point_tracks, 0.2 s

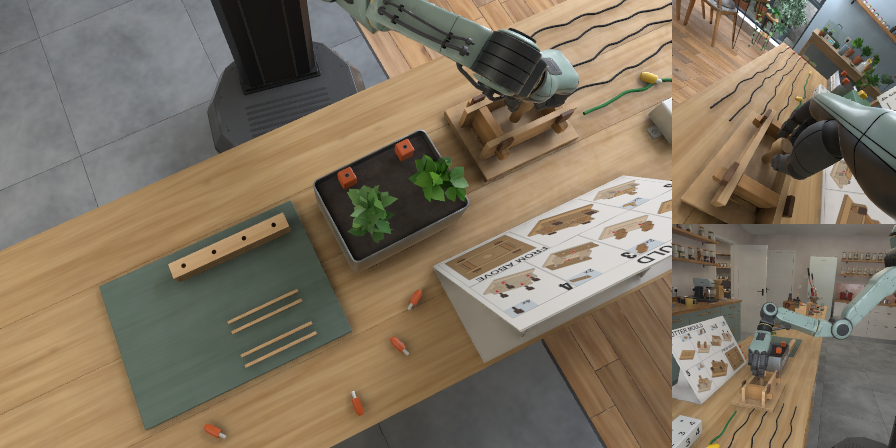R 342 -226 883, 5 26 96, 90 -44 7, 26, tips 20 40 149, 29 87 151, 4 83 151, -13 48 80. Camera 904, -4 -28 -96
0: (546.2, 60.9, 0.767)
1: (511.1, 104.8, 0.881)
2: (533.0, 94.2, 0.884)
3: (0.020, 0.040, 0.149)
4: (0.029, 0.087, 0.151)
5: (0.004, 0.083, 0.151)
6: (-0.013, 0.048, 0.080)

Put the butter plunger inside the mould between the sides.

0: (545.2, 62.0, 0.770)
1: (514.1, 103.9, 0.885)
2: (528.8, 96.8, 0.887)
3: (0.020, 0.048, 0.147)
4: (0.028, 0.084, 0.151)
5: (0.005, 0.080, 0.150)
6: (-0.013, 0.048, 0.081)
